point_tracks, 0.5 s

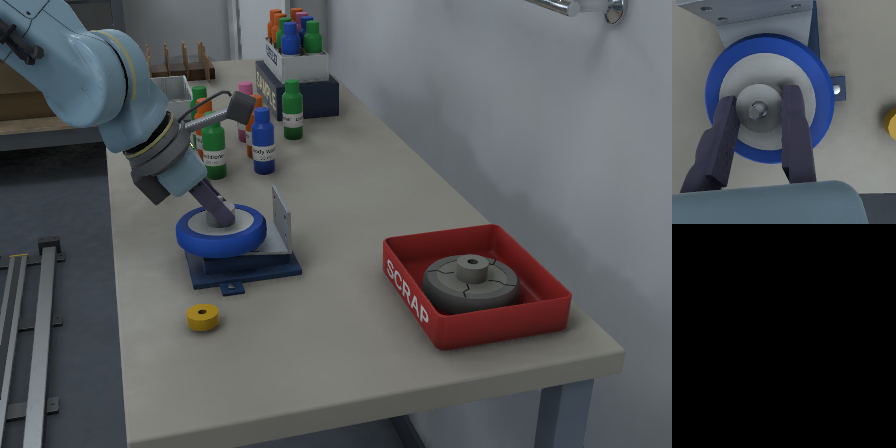R -123 -13 857, 54 65 53, 33 41 -85, 31. Camera 435, 0 -90 -43
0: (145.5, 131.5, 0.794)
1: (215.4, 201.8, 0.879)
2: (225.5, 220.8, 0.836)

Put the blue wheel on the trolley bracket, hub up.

0: (143.5, 116.9, 0.783)
1: (212.4, 188.1, 0.873)
2: (225.7, 210.6, 0.820)
